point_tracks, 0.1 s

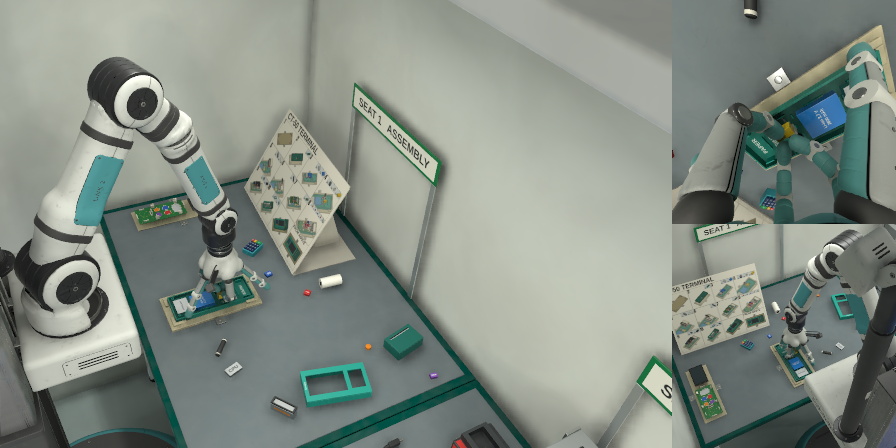R -286 174 1543, -8 76 64, -50 -59 64, 11, tips 0 -13 132, 99 -32 140, 8 11 133, -8 11 133, -106 -35 135. Base. Camera 1182, 7 -77 -64
0: (219.6, 257.6, 1.466)
1: (224.0, 296.0, 1.533)
2: (219.4, 288.0, 1.553)
3: (0.000, -0.013, 0.132)
4: (0.099, -0.032, 0.140)
5: (0.008, 0.011, 0.133)
6: (-0.008, 0.011, 0.133)
7: (-0.106, -0.035, 0.135)
base: (0.000, 0.000, 0.000)

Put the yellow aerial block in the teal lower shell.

0: (219.4, 258.5, 1.468)
1: (223.6, 296.5, 1.536)
2: (219.4, 289.3, 1.554)
3: (0.000, -0.011, 0.131)
5: (0.008, 0.009, 0.131)
6: (-0.007, 0.009, 0.131)
